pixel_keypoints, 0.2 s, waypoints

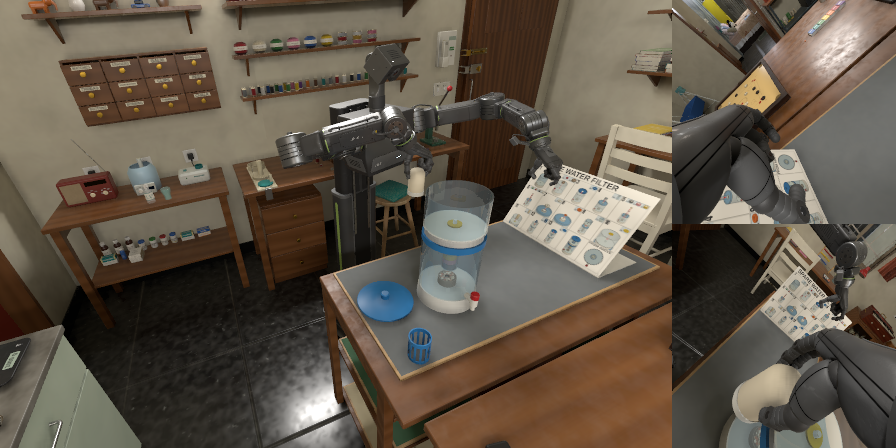R 252 -156 1045, 6 86 51, 93 -23 28, 43, tips 13 11 104, 20 66 105, 6 67 105, -8 36 47, -18 35 42. L 694 -140 1124, 6 86 51, -38 -45 80, 34, tips 13 -7 93, 13 -71 93, 5 -37 62, -8 -34 56, -18 -33 50. Base. Camera 1570, -7 -85 -52

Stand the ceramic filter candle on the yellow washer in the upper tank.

R590337448580400453594395450t503523496i499489498m499489497r500499500l500500500 L713385500696431503712442496t500500500i500500500m500500499r500500499l500500500 B500500500
